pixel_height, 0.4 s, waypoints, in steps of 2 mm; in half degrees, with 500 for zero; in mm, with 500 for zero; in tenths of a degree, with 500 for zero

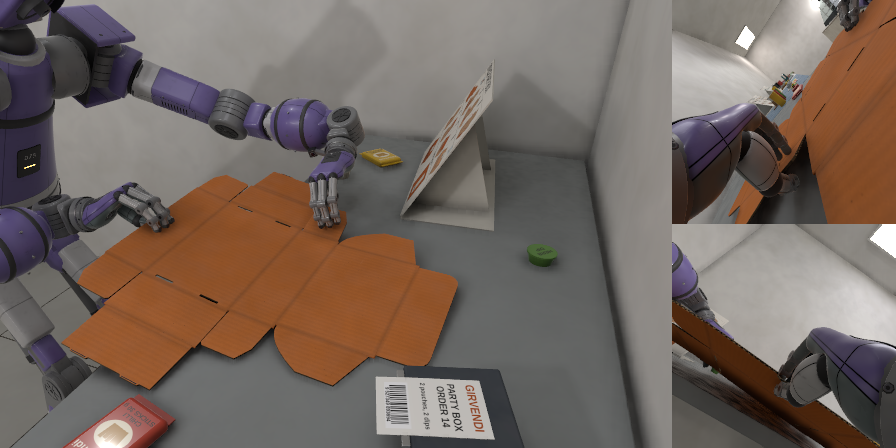R -307 420 787, 87 43 -24, 41 -90 -12, 0, tips 15 41 123, 20 54 125, 5 53 124, -12 51 121. L -14 441 839, 9 86 -50, 39 43 81, 28, tips 14 -22 124, 21 -64 126, 4 -65 126, -12 -65 122. Base. Camera 1336, 0 47 88, 100 0 0

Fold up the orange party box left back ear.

R163236443500499501500t503536479i498476487m500490495r501497499 L325219450515514486497t501500501i500498500m500510500r500508500 B500500500
